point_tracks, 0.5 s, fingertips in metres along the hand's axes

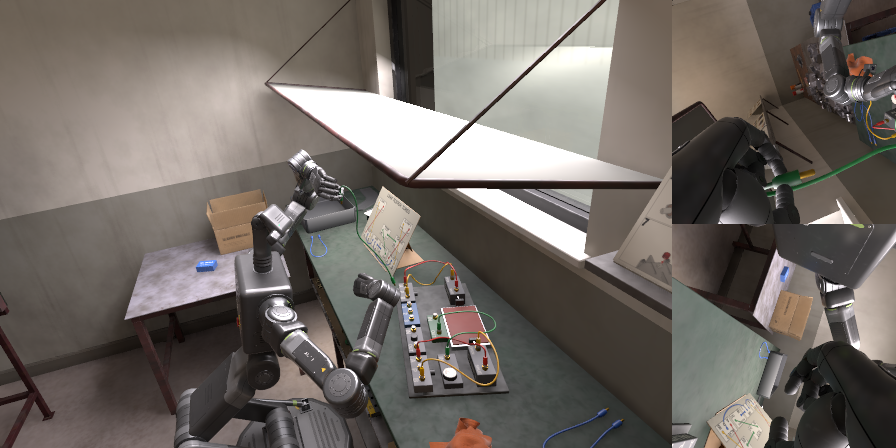R 126 222 1444, 41 3 91, -91 -6 41, 14, tips 17 27 107, 17 67 108, 6 43 75, -10 40 66, -21 39 60. L 28 -93 1392, 94 35 -6, 22 -44 87, 0, tips 17 -35 105, 19 -56 107, 7 -45 62, -10 -42 56, -22 -42 51. Base. Camera 1025, -13 -90 -42
0: (359.1, 291.3, 1.335)
1: (376.0, 287.8, 1.437)
2: (366.8, 286.6, 1.451)
3 thumb: (0.017, 0.027, 0.107)
4 index: (0.017, 0.067, 0.108)
5 middle: (0.006, 0.043, 0.075)
6 ring: (-0.010, 0.040, 0.066)
7 little: (-0.021, 0.039, 0.060)
10: (309.8, 182.8, 1.399)
11: (344.0, 193.9, 1.400)
12: (342.8, 196.2, 1.383)
13 thumb: (0.017, -0.035, 0.105)
14 index: (0.019, -0.056, 0.107)
15 middle: (0.007, -0.045, 0.062)
16 ring: (-0.010, -0.042, 0.056)
17 little: (-0.022, -0.042, 0.051)
base: (0.000, 0.000, 0.000)

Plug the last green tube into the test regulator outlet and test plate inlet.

0: (359.1, 291.2, 1.336)
1: (376.0, 287.7, 1.438)
2: (366.8, 286.5, 1.452)
3 thumb: (0.017, 0.026, 0.106)
4 index: (0.017, 0.067, 0.107)
10: (310.0, 182.6, 1.401)
11: (344.2, 193.7, 1.402)
12: (342.9, 196.0, 1.385)
13 thumb: (0.020, -0.056, 0.093)
14 index: (0.023, -0.037, 0.094)
15 middle: (0.007, -0.044, 0.063)
16 ring: (-0.011, -0.042, 0.056)
